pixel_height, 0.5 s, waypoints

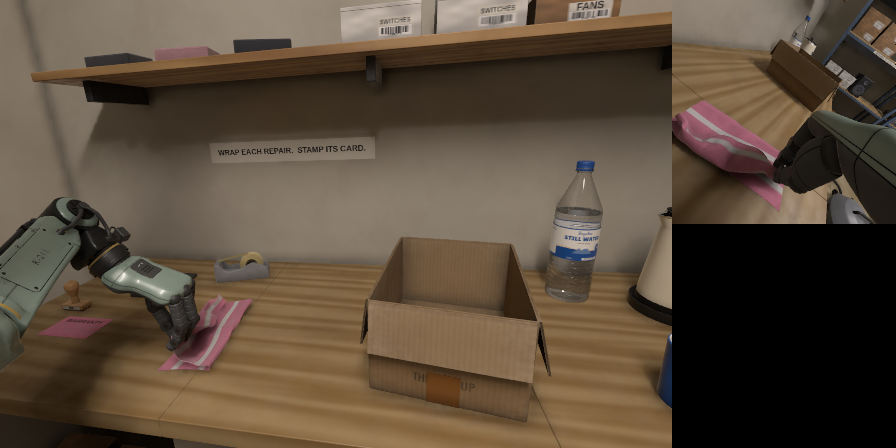R -310 358 563, 4 100 7, 100 -4 -6, 0, tips 19 46 149, 27 62 151, 6 59 149, -16 58 145. Camera 417, -1 28 96, 100 5 0

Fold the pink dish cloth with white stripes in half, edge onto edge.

R172335054500505499500t506537483i499477490m501492495r500500500
